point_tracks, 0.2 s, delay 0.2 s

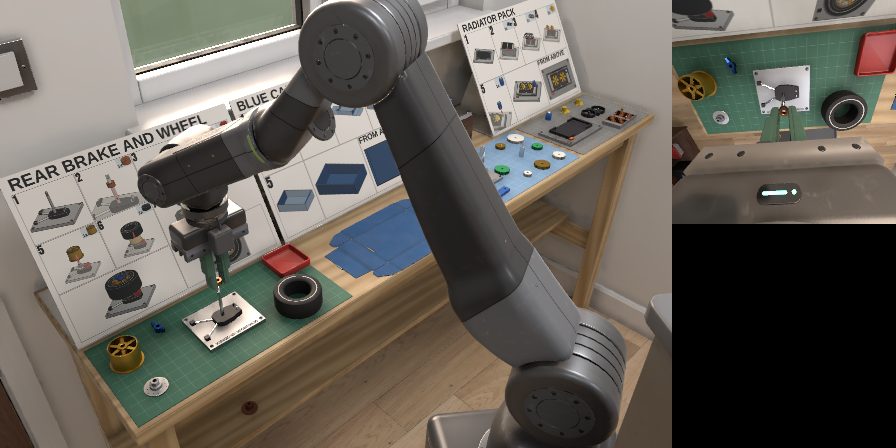R -193 87 1001, 2 82 57, 75 -39 53, 12. Camera 741, -3 -82 -57
0: (206.1, 215.9, 0.932)
1: (208.2, 281.0, 0.993)
2: (225.2, 272.3, 1.010)

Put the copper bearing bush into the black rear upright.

0: (206.2, 219.0, 0.935)
1: (211.5, 282.1, 0.999)
2: (221.9, 276.7, 1.009)
